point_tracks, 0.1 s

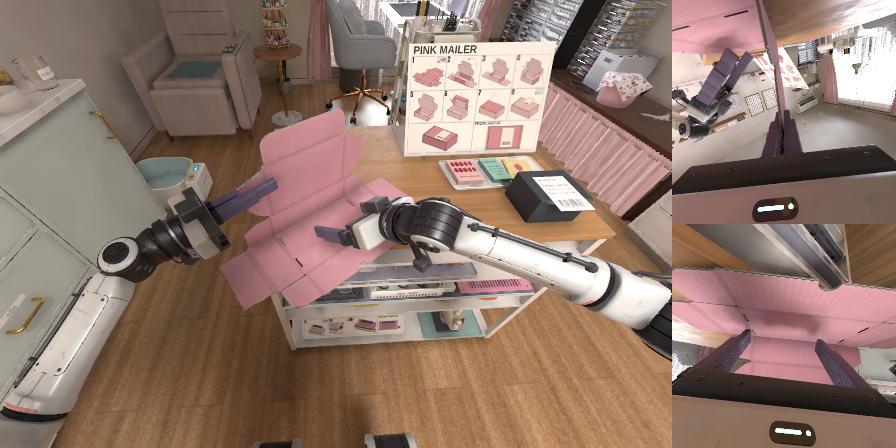R 17 -12 611, -49 -6 87, -80 43 -42, 120. L -129 -78 515, 78 -53 33, -62 -62 48, 2. Base. Head -3 48. Camera 1182, 0 -67 -74
0: (375.1, 220.5, 0.506)
1: (365.5, 205.6, 0.640)
2: (317.1, 231.5, 0.582)
10: (209.3, 214.8, 0.475)
11: (265.0, 179.3, 0.520)
12: (270.8, 185.7, 0.509)
base: (0.000, 0.000, 0.000)
head: (-0.053, 0.838)

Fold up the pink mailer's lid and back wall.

0: (371.1, 217.8, 0.498)
1: (368.4, 208.4, 0.635)
2: (316.1, 229.7, 0.582)
10: (209.9, 207.9, 0.486)
11: (267.6, 176.9, 0.525)
12: (272.0, 182.8, 0.515)
